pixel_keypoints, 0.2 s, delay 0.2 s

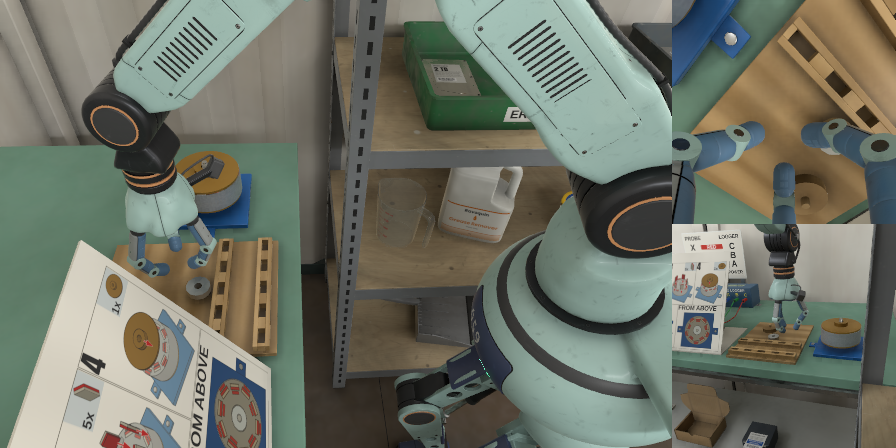R -228 49 703, -3 69 72, 31 69 -65, 32, tips 0 -26 145, 20 12 144, -20 12 144. Base. Camera 584, 4 -69 -72

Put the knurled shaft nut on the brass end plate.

R339487469367555476345600469t500497502i504502503m496503503 B500500500
